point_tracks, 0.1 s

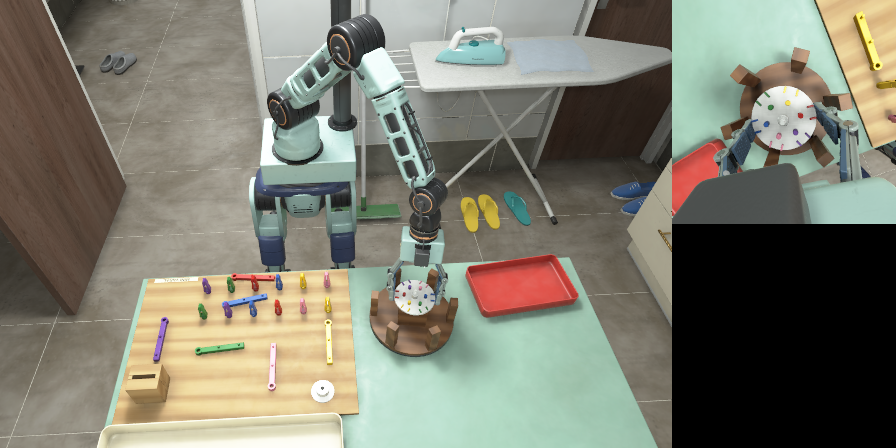R 194 175 1220, -2 84 55, -99 -9 10, 98. Base. Camera 1131, -2 -67 -74
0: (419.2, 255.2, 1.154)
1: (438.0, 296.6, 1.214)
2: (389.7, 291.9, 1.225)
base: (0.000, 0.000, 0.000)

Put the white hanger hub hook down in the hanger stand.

0: (418.9, 257.1, 1.159)
1: (443.1, 298.7, 1.218)
2: (384.2, 293.0, 1.232)
